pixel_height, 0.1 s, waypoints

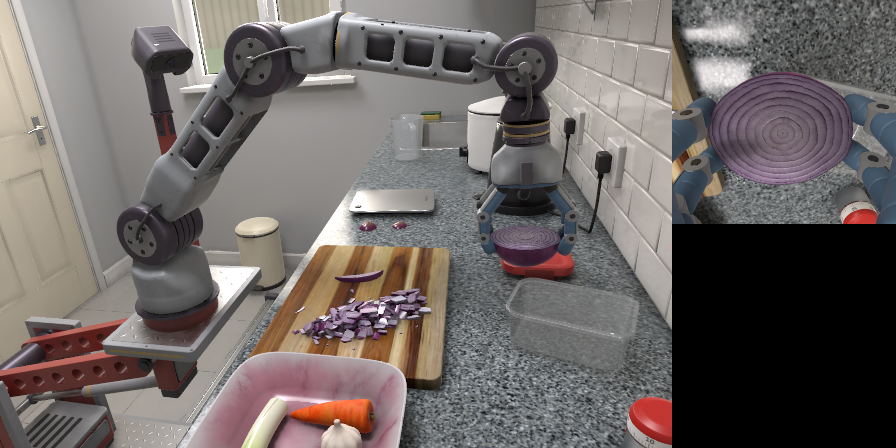R 256 316 656, 6 100 -1, 95 -6 -32, 84, tips 19 -53 147, 18 47 147, -18 49 147, -18 -49 147. Camera 458, -3 38 93, 100 9 0

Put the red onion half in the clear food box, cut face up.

R555248138500514498485t500502500i500494500m500493500r500509500
